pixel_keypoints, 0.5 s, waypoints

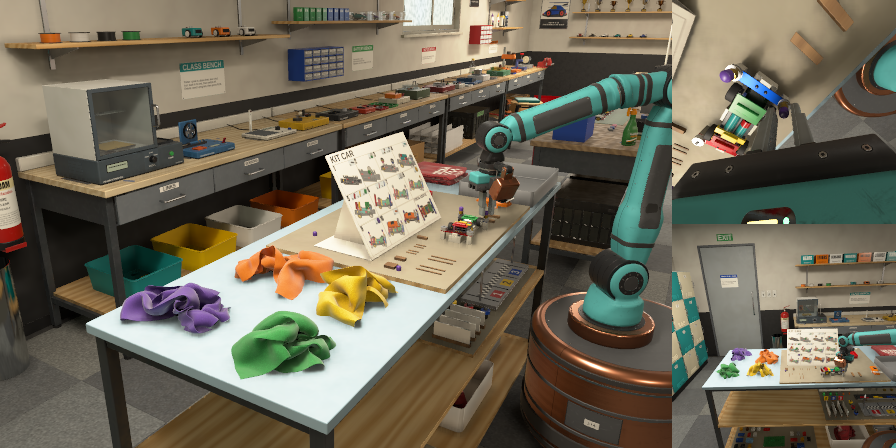R 452 -39 1742, 0 94 34, 95 -11 30, 20. Base. Camera 618, 0 -94 -33

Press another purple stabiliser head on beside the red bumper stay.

R646394508637452513650451507 B500500500
